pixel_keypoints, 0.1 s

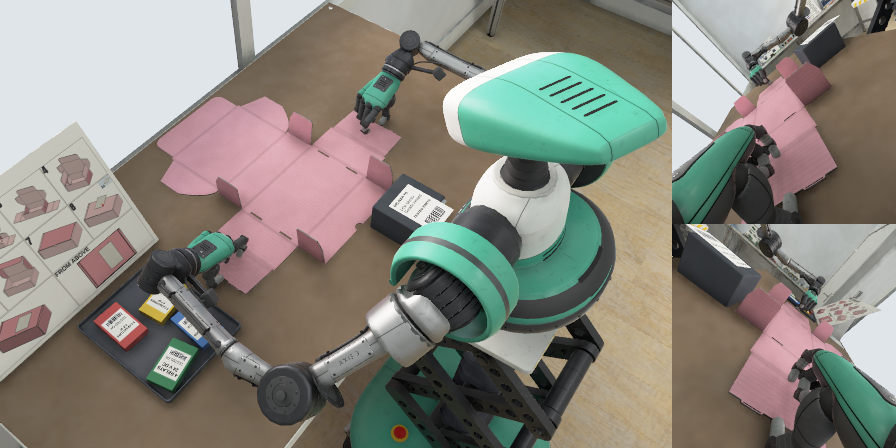R 91 -229 1610, -19 75 64, -58 44 -69, 31, tips 16 15 108, 16 78 107, 6 44 74, -10 40 66, -21 39 59. L -218 90 1366, 13 40 91, -59 77 -25, 31, tips 16 -15 107, 16 -78 108, 6 -44 75, -10 -40 66, -21 -39 60. Base. Camera 1164, 3 -59 -80

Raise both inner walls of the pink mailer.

R547293496540353494530363497t499502499i500501501m500500500r500500500l500500500 L378528497388572498402547496t500498499m500501499r500500500l500500500 B500500500
